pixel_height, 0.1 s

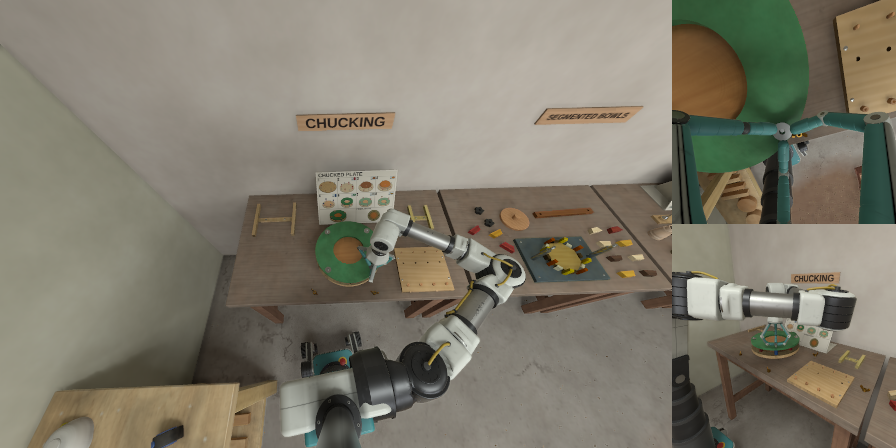R 149 919 341, -1 100 0, 70 1 -71, 19, tips 0 -17 166, 14 8 167, -13 7 167. Base. Head -10 58. Camera 1006, 0 85 53, 100 0 0

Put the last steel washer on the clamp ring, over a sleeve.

R371269080500500499485t500507496i494494497m505495497 B500500500 E500500
